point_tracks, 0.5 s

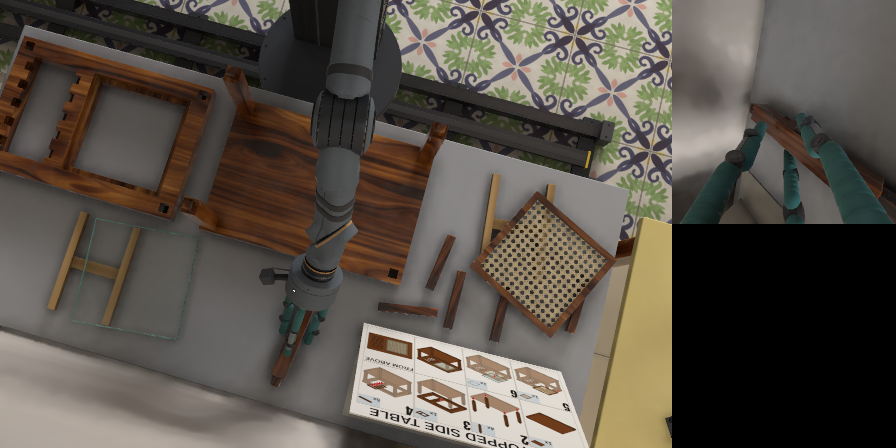R -87 235 1299, -27 75 60, -66 -60 45, 50. Base. Camera 1350, 0 -15 -99
0: (306.8, 297.7, 1.226)
1: (303.6, 349.2, 1.283)
2: (282.0, 325.9, 1.314)
base: (0.000, 0.000, 0.000)

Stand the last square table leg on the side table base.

0: (306.6, 297.8, 1.226)
1: (295.7, 341.0, 1.294)
2: (289.4, 334.2, 1.303)
